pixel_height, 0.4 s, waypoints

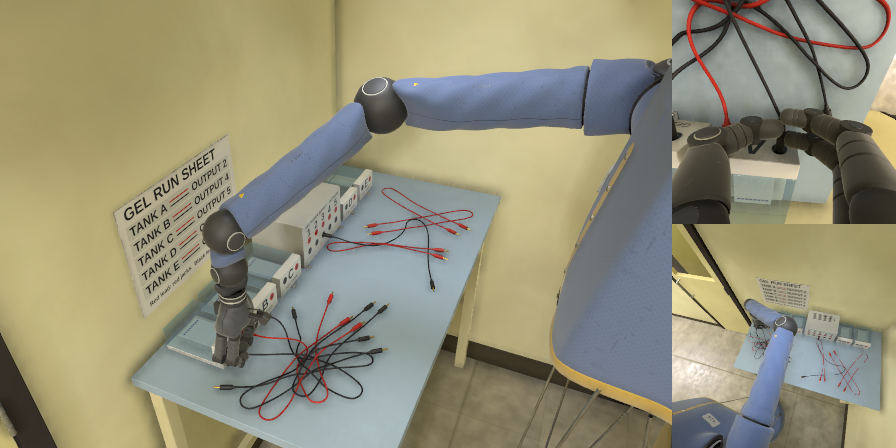R -247 976 909, -3 100 1, -35 0 -94, 0, tips 0 -12 158, 15 5 160, -15 11 160. Base. Camera 1016, -1 55 83, 100 2 0

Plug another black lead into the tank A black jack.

R238354041500500501500t500503499i500499499m500497499 B500500500
